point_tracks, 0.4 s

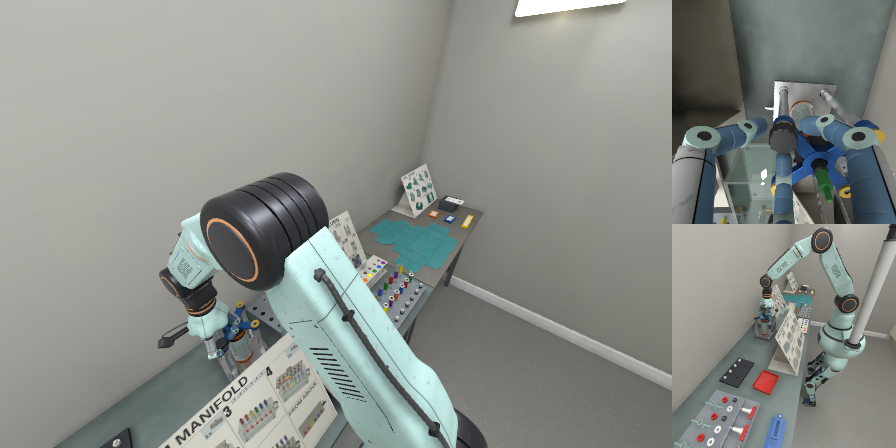R -313 321 606, 0 85 53, -32 -50 80, 39, tips 0 -28 146, 24 13 147, -24 14 146. Base. Camera 804, 0 -85 -53
0: (205.9, 313.6, 0.542)
1: (218.3, 352.2, 0.582)
2: (220.5, 331.9, 0.630)
3: (0.000, -0.028, 0.146)
4: (0.024, 0.013, 0.147)
5: (-0.024, 0.014, 0.146)
base: (0.000, 0.000, 0.000)

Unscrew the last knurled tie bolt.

0: (205.8, 313.5, 0.542)
1: (218.6, 350.2, 0.587)
2: (220.2, 333.6, 0.625)
3: (0.000, -0.021, 0.147)
4: (0.018, 0.010, 0.147)
5: (-0.019, 0.011, 0.146)
